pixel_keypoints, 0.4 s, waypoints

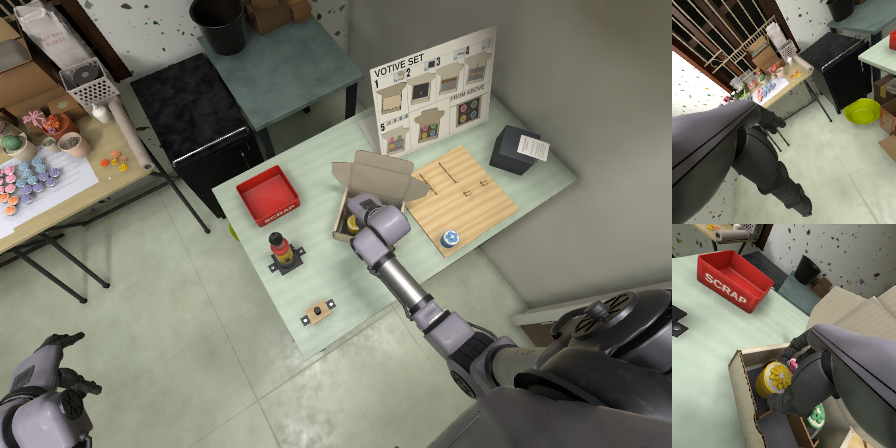R 60 -8 918, 0 36 93, -44 -84 33, 26, tips 15 19 124, 23 74 126, 5 45 63, -12 43 55, -28 40 51. L -505 280 643, 0 36 93, 60 74 -29, 96, tips 15 12 123, 26 -105 124, 5 -106 125, -16 -106 122, -40 -102 103. Base. Camera 930, 0 -36 -93

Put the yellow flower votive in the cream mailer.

R521475534521507533517494527t502508498i500492498r500500500l500500500 L197711501
